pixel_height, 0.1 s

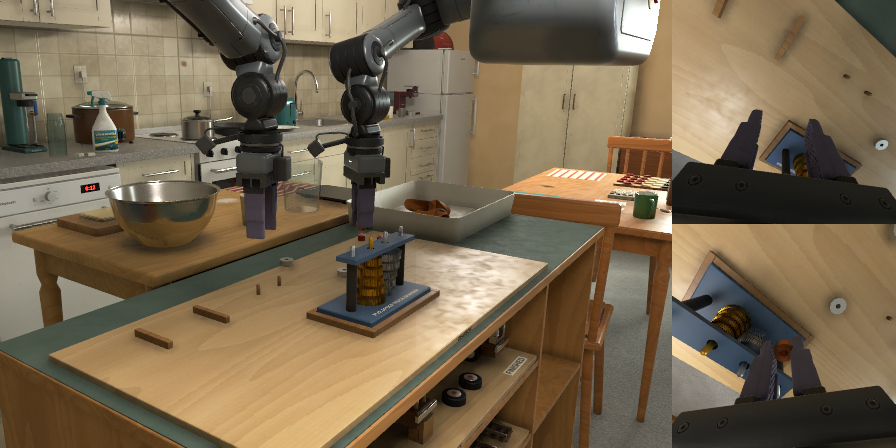R 51 268 1094, -1 100 0, -27 0 96, 20. L -117 249 959, 0 100 0, 21 0 98, 48. Base. Camera 425, 0 25 97, 100 -1 0

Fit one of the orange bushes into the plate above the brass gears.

R370217170500483499490 L251226177499482500500 B500500500
